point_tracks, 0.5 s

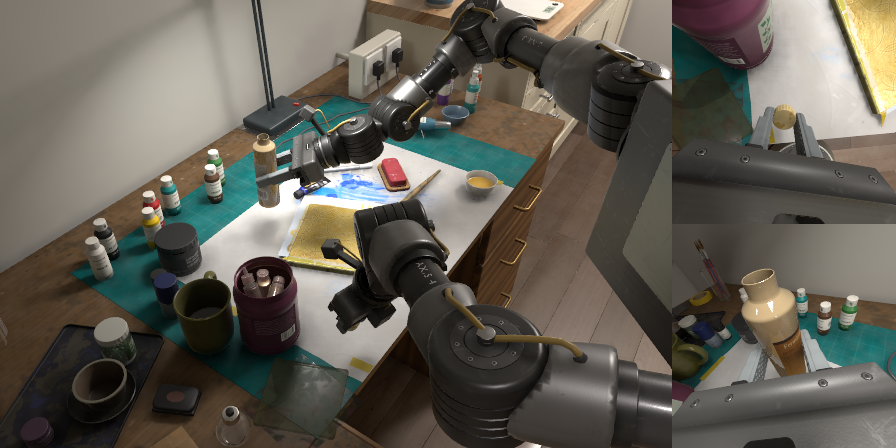R -145 -101 1135, -93 30 22, -3 -66 75, 43. L 27 158 936, -22 52 82, 78 -41 47, 29. Camera 792, -1 -76 -64
0: (318.0, 153.1, 1.108)
1: (261.7, 182.2, 1.111)
2: (263.8, 163.4, 1.159)
10: (371.3, 287.9, 0.837)
11: (362.3, 311.8, 0.947)
12: (339.8, 326.4, 0.924)

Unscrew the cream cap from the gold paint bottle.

0: (307.5, 171.3, 1.162)
1: (253.7, 193.9, 1.179)
2: (258.7, 179.0, 1.219)
10: (370.0, 305.3, 0.862)
11: (359.3, 328.0, 0.970)
12: (341.9, 339.3, 0.952)
